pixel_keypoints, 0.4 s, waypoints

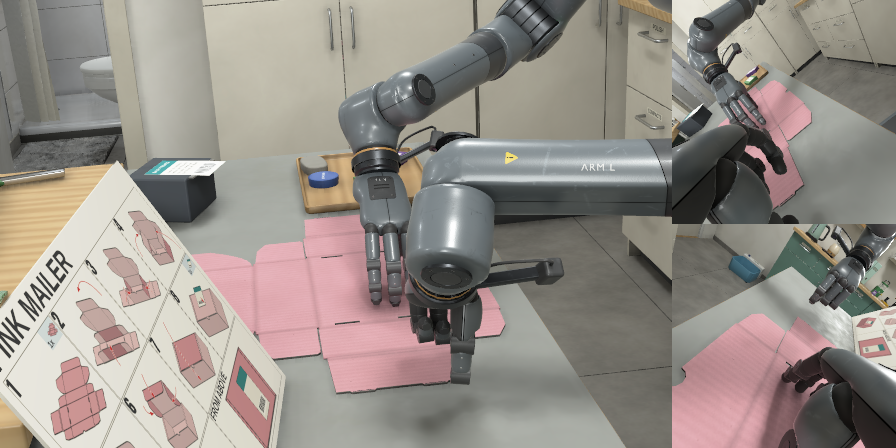R 82 68 1311, 7 94 33, 5 32 -94, 96, tips 17 -13 122, 29 106 123, 6 108 124, -18 107 121. L 123 141 1031, 7 90 44, 5 43 -90, 25, tips 17 -18 108, 27 -75 109, 6 -44 75, -13 -40 66. Base. Camera 1321, -7 -94 -35

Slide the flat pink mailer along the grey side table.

R546407503547513505556562506t500500500i500500500m500499500r500500500 L577524523580699510574666515t500500499i500500500m500501500r500500500 B500500500
